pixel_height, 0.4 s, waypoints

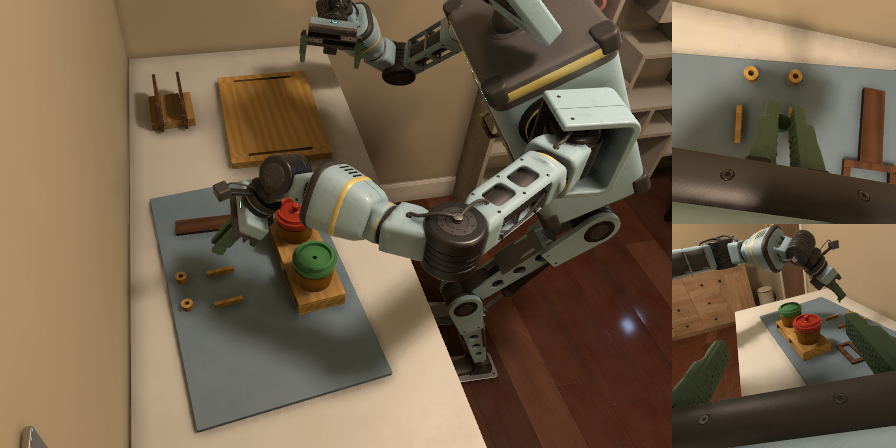R 24 737 1193, -4 7 -100, -100 -7 4, 110. L -177 875 757, -61 79 -11, -17 0 99, 12. Base. Camera 1006, 4 73 68, 100 -5 0

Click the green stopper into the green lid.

R329058269 L275234168500496500488 B500500500
